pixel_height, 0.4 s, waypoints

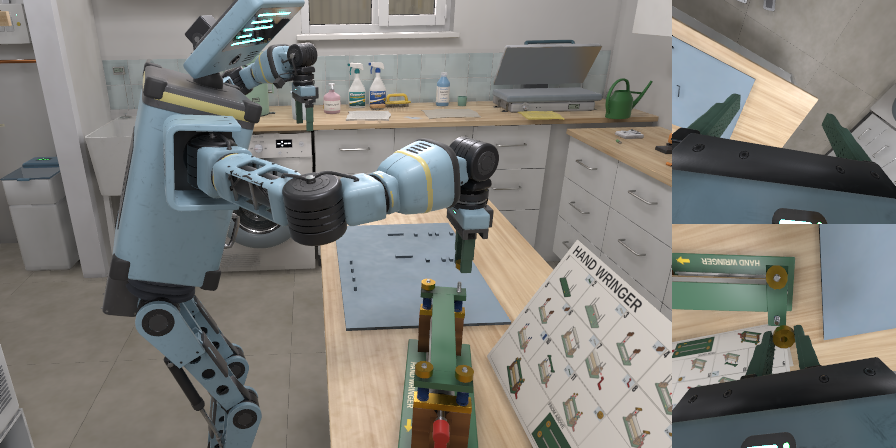R 241 471 934, 0 100 0, -8 0 100, 27. L -105 354 1698, 0 100 0, -32 0 95, 110. Base. Camera 689, -1 38 92, 100 1 0

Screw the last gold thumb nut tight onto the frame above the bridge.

R463267211499493500473 L304122335 B500500500
